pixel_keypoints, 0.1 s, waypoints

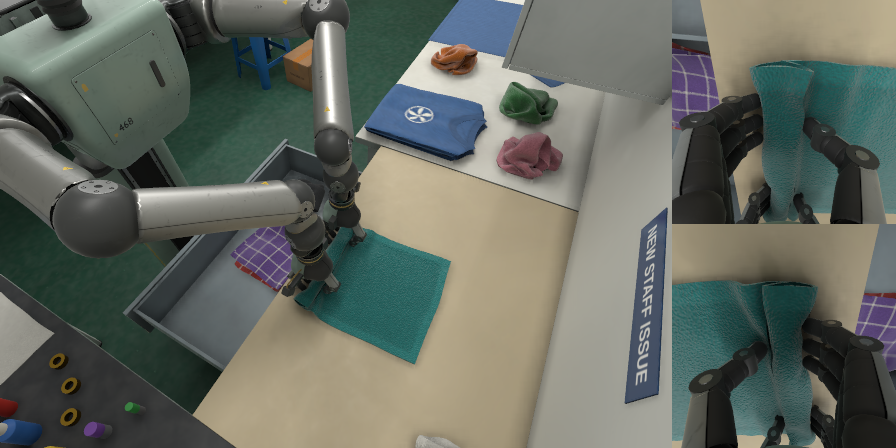R -46 146 872, 6 57 82, -87 -38 32, 36, tips 0 -27 144, 23 27 147, 0 27 147, -23 27 147. L 19 36 948, 4 60 80, 87 37 -32, 40, tips 0 28 145, 23 -31 147, 0 -30 146, -23 -30 146. Base. Camera 1592, -4 -59 -81

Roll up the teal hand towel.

R475552502489594503472581500t500500500i500499500m500499500r500499500 L505476500515524501497513499t500498500i500502500m500502500r500502500 B499500500
